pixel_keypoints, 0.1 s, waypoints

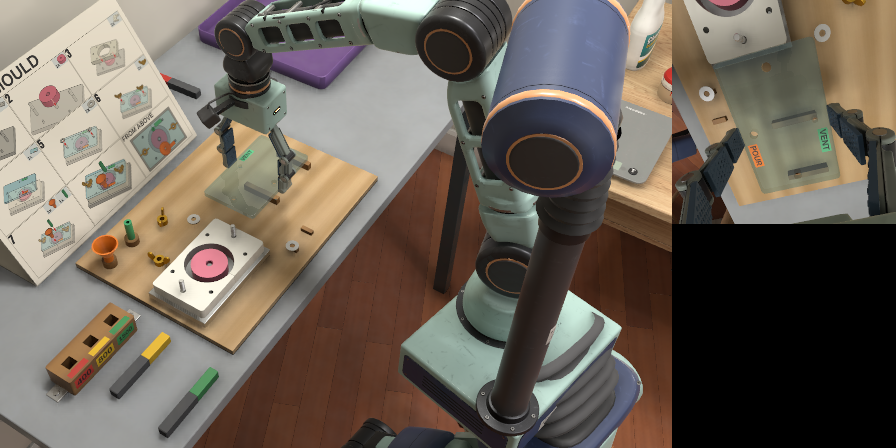R -132 -90 1440, -1 66 75, -85 -40 34, 99. Base. Camera 1124, 1 -66 -75

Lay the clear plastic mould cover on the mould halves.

R401371470433471473380434470 B500500500
